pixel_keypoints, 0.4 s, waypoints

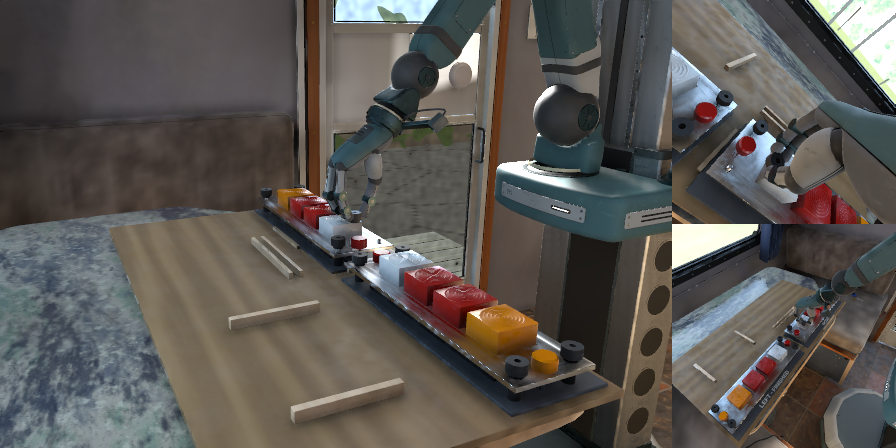R 29 -21 989, -1 95 30, -90 13 -42, 15, tips 15 30 124, 24 60 125, 6 60 126. Base. Camera 681, 0 -95 -30

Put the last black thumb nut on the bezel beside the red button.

R543384481546496479536498483t500505499i499498500m500497498 B500500500
